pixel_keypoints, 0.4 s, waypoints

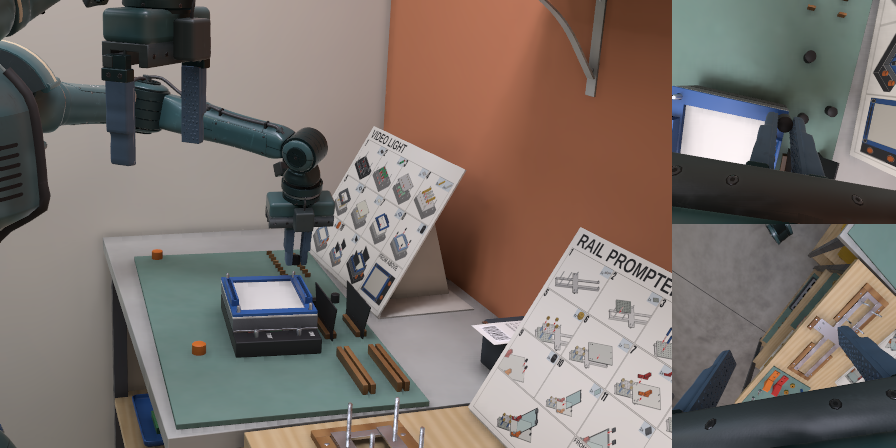R -164 -78 881, -4 96 27, 37 -24 90, 110. L -70 58 1658, -9 86 50, 97 -3 23, 15. Base. Camera 620, 4 -96 -28

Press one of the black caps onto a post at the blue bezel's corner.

R323176500 L463462499464551498453552500 B500500500
